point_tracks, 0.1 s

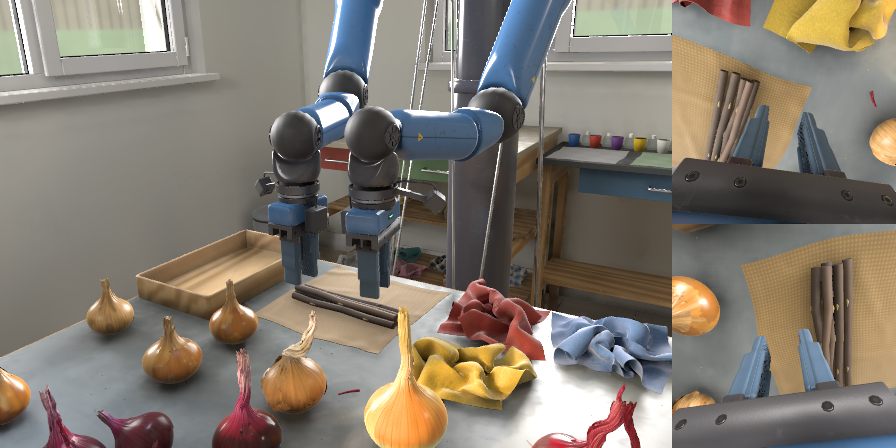R -57 79 956, 2 96 29, 58 -25 77, 32. L 58 89 870, 4 95 31, -42 29 -86, 33. Base. Camera 452, -3 -95 -31
0: (297.3, 200.3, 0.921)
1: (290.0, 276.5, 0.935)
2: (310.2, 266.5, 0.976)
10: (372.6, 205.4, 0.834)
11: (367.4, 289.8, 0.848)
12: (380.4, 276.3, 0.893)
base: (0.000, 0.000, 0.000)

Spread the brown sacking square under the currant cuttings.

0: (281.9, 200.8, 0.921)
1: (275.5, 276.9, 0.937)
2: (296.7, 266.1, 0.978)
10: (349.9, 210.3, 0.846)
11: (343.1, 292.4, 0.864)
12: (360.1, 280.5, 0.903)
